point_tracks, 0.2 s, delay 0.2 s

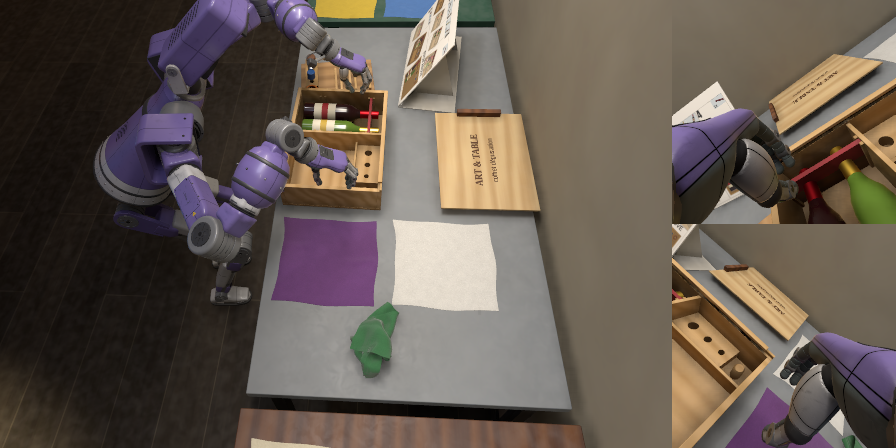R -6 -117 1311, 5 56 83, 99 -11 2, 59, tips 15 9 124, 21 84 125, 4 84 125, -12 85 122. L 65 -418 1541, 18 57 80, -98 3 19, 15, tips 15 -32 124, 24 -62 126, 6 -62 125, -10 -40 66. Base. Camera 1202, -4 -56 -83
0: (330.2, 147.4, 1.212)
1: (317.6, 180.3, 1.311)
2: (347.6, 177.0, 1.312)
3: (0.015, 0.009, 0.124)
4: (0.021, 0.084, 0.125)
5: (0.004, 0.084, 0.125)
6: (-0.012, 0.085, 0.122)
10: (350.3, 55.5, 1.444)
11: (350.5, 88.4, 1.544)
12: (361.8, 87.5, 1.537)
13: (0.015, -0.032, 0.124)
14: (0.024, -0.062, 0.126)
15: (0.006, -0.062, 0.125)
16: (-0.010, -0.040, 0.066)
base: (0.000, 0.000, 0.000)

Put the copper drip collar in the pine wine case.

0: (330.1, 147.2, 1.212)
1: (317.5, 180.2, 1.310)
2: (347.7, 176.9, 1.312)
4: (0.021, 0.083, 0.125)
6: (-0.012, 0.084, 0.122)
10: (350.2, 55.4, 1.444)
11: (343.0, 89.0, 1.548)
12: (369.3, 86.8, 1.533)
13: (0.015, 0.010, 0.124)
14: (0.016, -0.104, 0.125)
15: (0.006, -0.042, 0.081)
